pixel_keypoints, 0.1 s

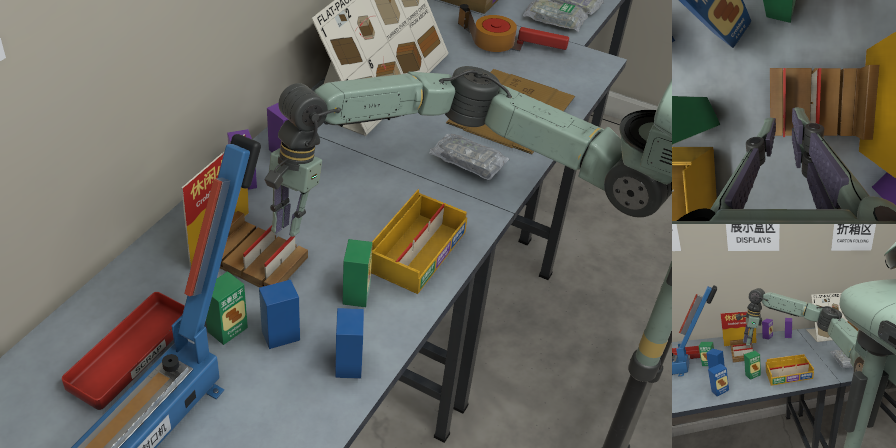R -92 -1 1760, -14 85 52, -85 -37 38, 20. Base. Camera 2098, 1 -74 -68

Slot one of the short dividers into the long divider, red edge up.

R458427508460514508444502508
